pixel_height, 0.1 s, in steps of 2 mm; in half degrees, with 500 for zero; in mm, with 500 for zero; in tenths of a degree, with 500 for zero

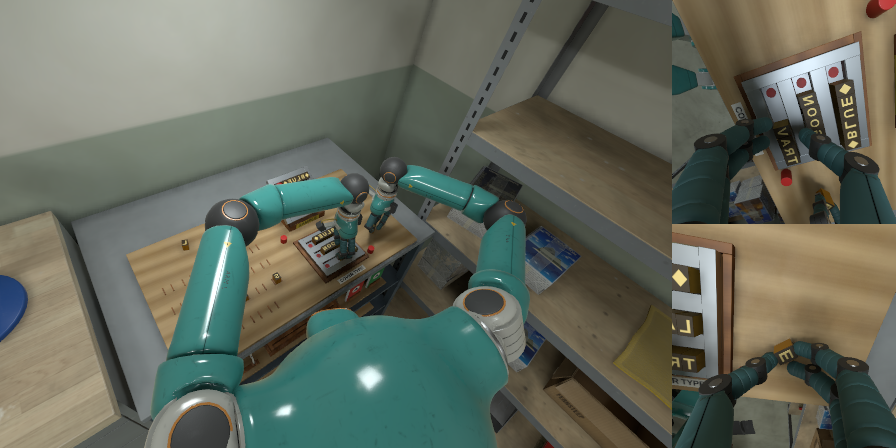R 228 753 667, 1 100 1, 64 -1 77, 12, tips 0 -15 144, 12 18 147, -12 10 144. L 112 730 553, 0 100 0, -29 0 96, 30, tips 0 25 146, 12 -21 146, -12 -23 147. Base. Camera 1657, 10 75 66, 99 -14 0

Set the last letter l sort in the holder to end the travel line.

R372223464500506501488t500506498i500491497m500499500 L325245465500506500502t500501500i500497500m500499500 B500500500
